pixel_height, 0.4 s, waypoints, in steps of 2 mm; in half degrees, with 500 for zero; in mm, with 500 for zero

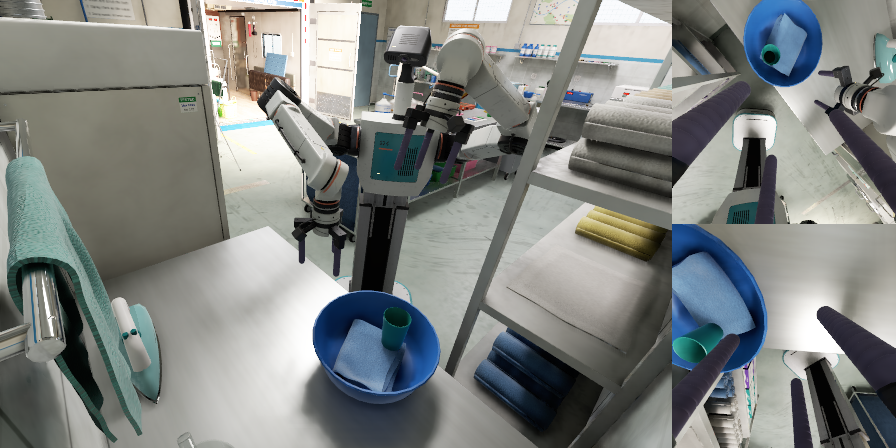R -3 523 691, 0 100 -1, -100 0 -4, 103. L 211 260 710, -20 97 -14, -93 -23 -30, 106. Camera 1591, 3 51 86, 100 -6 0

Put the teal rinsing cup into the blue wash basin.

R319257535501500500500 L419169665500500500500
